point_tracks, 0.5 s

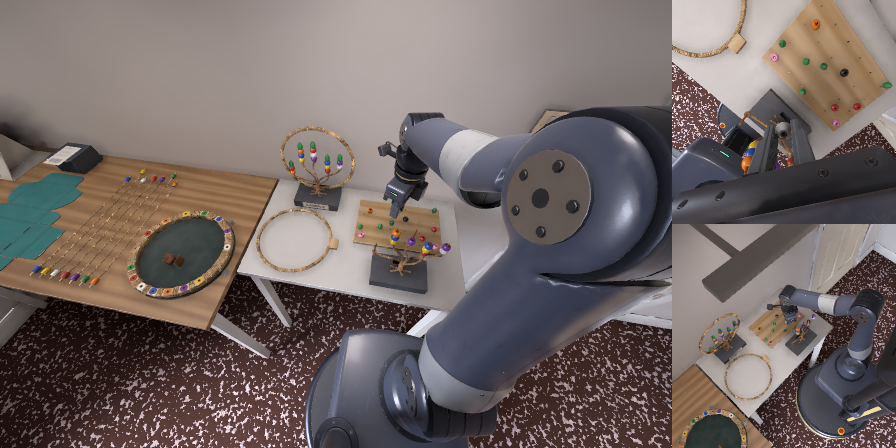R 159 -37 625, -1 59 81, 62 -63 47, 19. Base. Camera 714, 0 -59 -81
0: (407.5, 174.2, 0.528)
1: (392.2, 213.6, 0.616)
2: (399.8, 204.6, 0.634)
base: (0.000, 0.000, 0.000)

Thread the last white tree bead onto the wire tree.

0: (439.1, 177.8, 0.440)
1: (418.3, 222.3, 0.529)
2: (421.7, 213.2, 0.544)
